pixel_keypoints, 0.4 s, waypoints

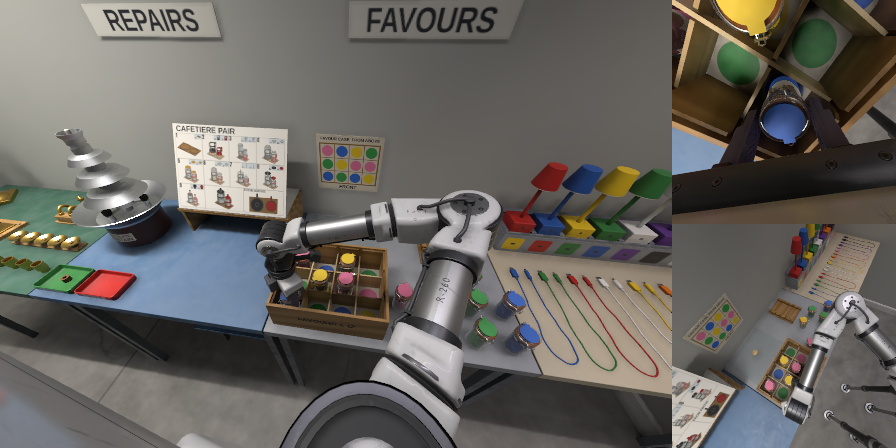R -129 199 623, 0 74 67, 60 54 -60, 54. Base. Camera 1414, 0 -74 -67

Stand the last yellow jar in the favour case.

R449540430450571441464600438
